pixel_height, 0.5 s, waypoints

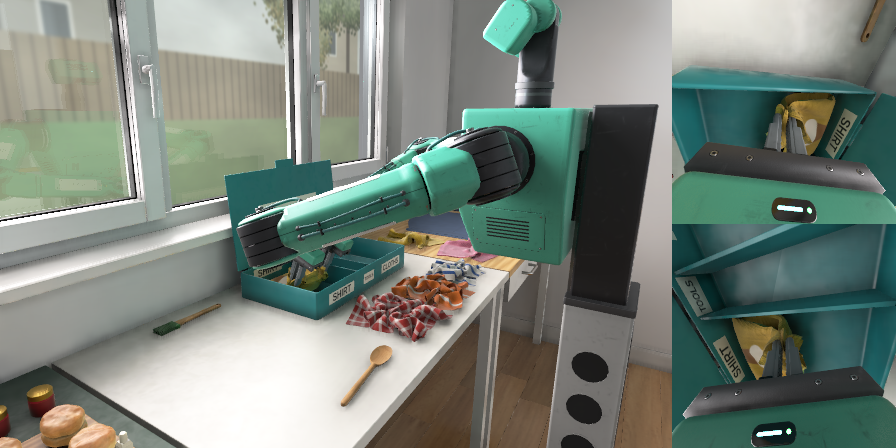R -41 464 1331, -34 92 17, 76 38 -53, 6. L -116 465 1218, -28 92 26, -76 -38 53, 8. Base. Camera 543, 0 24 97, 100 0 0

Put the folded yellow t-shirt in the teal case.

R325274052494500492501 L298289050494501492498 B500500500
